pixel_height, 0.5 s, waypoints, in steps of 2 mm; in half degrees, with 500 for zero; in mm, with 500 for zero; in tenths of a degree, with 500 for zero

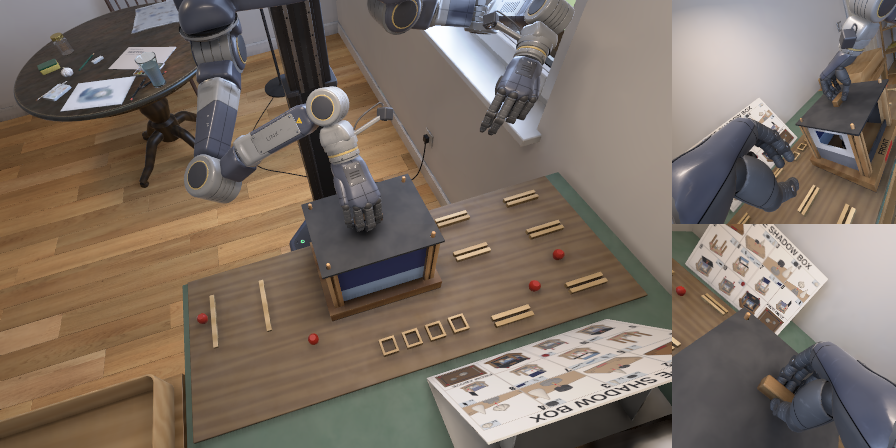R -8 627 472, 1 100 -1, 36 -2 -93, 12, tips 16 35 124, 21 62 125, 4 61 124, -13 60 121, -28 60 109. L 260 553 635, -34 91 -24, 31 35 88, 19, tips 15 -30 124, 24 -64 125, 6 -64 125, -10 -40 66, -22 -39 60. Base. Camera 1708, -10 80 59, 99 12 0

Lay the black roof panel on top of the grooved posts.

R367212545500500500505t500496500i500503500m500503500r500503500l500504500 L502160551509490492519t500510500i500490500m500491500r500500500l500500500 B500500500
